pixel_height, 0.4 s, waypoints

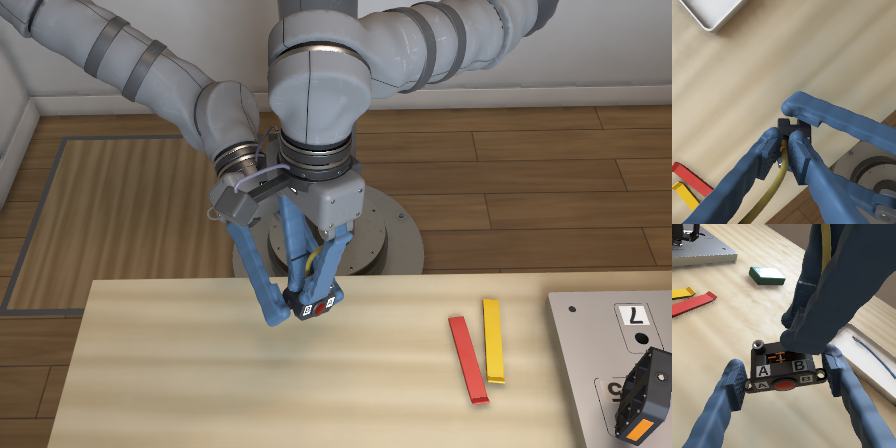R -47 620 381, 42 37 -83, -65 -51 -56, 72. L -38 572 373, -8 98 -19, -59 11 80, 6. Camera 698, -1 78 62, 100 2 0

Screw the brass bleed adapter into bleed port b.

R302299079500500500490 L308283126497534494515
